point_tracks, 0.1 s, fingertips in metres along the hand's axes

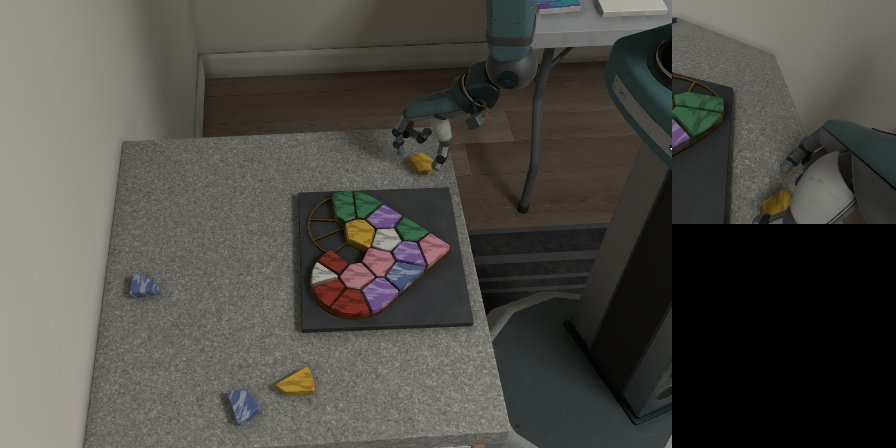R 139 -115 1420, -10 77 63, -85 -39 36, 34, tips 16 13 124, 15 80 125, 6 44 74. Base. Camera 1063, 0 -64 -77
0: (429.3, 92.5, 1.345)
1: (431.6, 160.3, 1.410)
2: (403.5, 148.7, 1.429)
3 thumb: (0.016, 0.013, 0.124)
4 index: (0.015, 0.080, 0.125)
5 middle: (0.006, 0.044, 0.074)
base: (0.000, 0.000, 0.000)

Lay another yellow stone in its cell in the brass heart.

0: (443.1, 87.4, 1.364)
1: (436.4, 156.5, 1.424)
2: (411.1, 141.7, 1.446)
